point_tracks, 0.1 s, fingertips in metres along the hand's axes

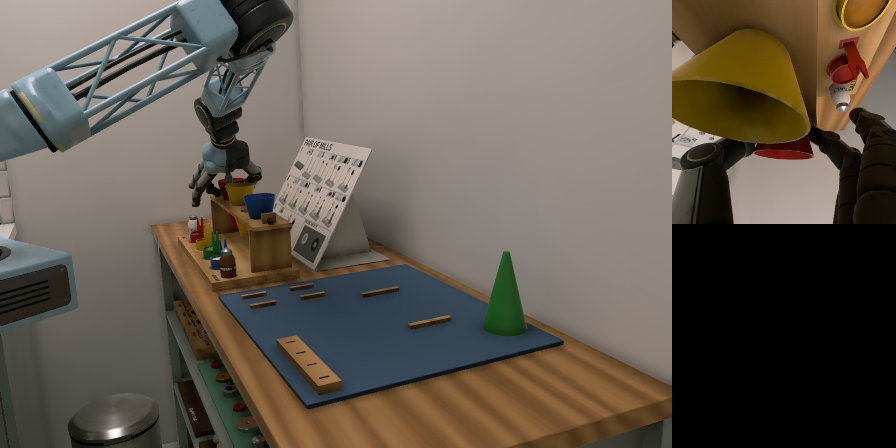R -271 -92 1626, -2 61 80, -99 10 -10, 55, tips 0 -40 176, 30 94 176, 0 38 178, -30 101 175. Base. Camera 411, -4 -97 -22
0: (225.6, 155.9, 1.531)
1: (245.5, 186.5, 1.630)
2: (216.6, 189.1, 1.622)
3 thumb: (0.000, -0.040, 0.176)
4 index: (0.030, 0.094, 0.176)
5 middle: (0.000, 0.038, 0.178)
6 ring: (-0.030, 0.101, 0.175)
base: (0.000, 0.000, 0.000)

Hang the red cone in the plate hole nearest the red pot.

0: (225.6, 156.1, 1.531)
1: (245.7, 186.6, 1.630)
2: (216.4, 189.2, 1.623)
3 thumb: (0.000, -0.041, 0.176)
5 middle: (0.000, 0.039, 0.178)
6 ring: (-0.030, 0.104, 0.173)
